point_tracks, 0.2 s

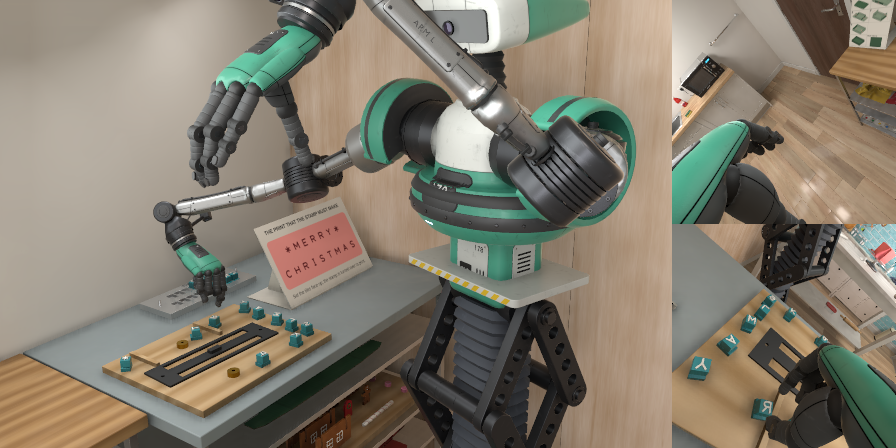R -287 173 1658, 3 96 28, 82 14 -56, 15, tips 15 26 124, 15 68 126, 7 43 74, -10 40 66, -22 39 59. L -82 -63 734, 3 95 30, 84 -19 51, 96, tips 15 12 123, 21 -106 124, 4 -106 125, -13 -107 122, -28 -104 102. Base. Camera 728, -3 -96 -29
0: (206.5, 248.9, 1.624)
1: (205.3, 296.6, 1.668)
2: (216.1, 299.6, 1.648)
3: (0.015, 0.026, 0.124)
4: (0.015, 0.068, 0.126)
5: (0.007, 0.043, 0.074)
6: (-0.010, 0.040, 0.066)
7: (-0.022, 0.039, 0.059)
10: (246.4, 40.5, 0.699)
11: (303.6, 153.5, 0.764)
12: (201.5, 169.8, 0.705)
13: (0.015, 0.012, 0.123)
14: (0.021, -0.106, 0.124)
15: (0.004, -0.106, 0.125)
16: (-0.013, -0.107, 0.122)
17: (-0.028, -0.104, 0.102)
base: (0.000, 0.000, 0.000)

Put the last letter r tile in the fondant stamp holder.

0: (207.4, 255.2, 1.616)
1: (205.1, 303.6, 1.657)
2: (218.3, 305.4, 1.644)
3: (0.015, 0.025, 0.124)
4: (0.015, 0.067, 0.126)
5: (0.006, 0.043, 0.074)
7: (-0.021, 0.039, 0.059)
10: (246.3, 40.6, 0.699)
11: (303.5, 153.6, 0.764)
12: (201.4, 169.9, 0.705)
